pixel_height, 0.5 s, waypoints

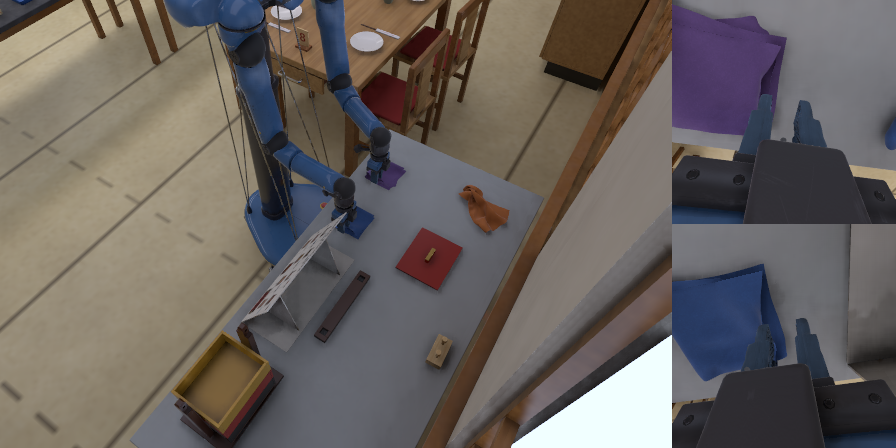R 26 1479 1033, 0 100 0, -56 0 -83, 25. L 161 1480 1274, 0 100 0, -56 0 -83, 25. Base. Camera 1531, 0 82 58, 100 0 0

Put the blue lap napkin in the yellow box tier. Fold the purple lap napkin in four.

R357208050495504503504 L389160051497500502504 B500500500
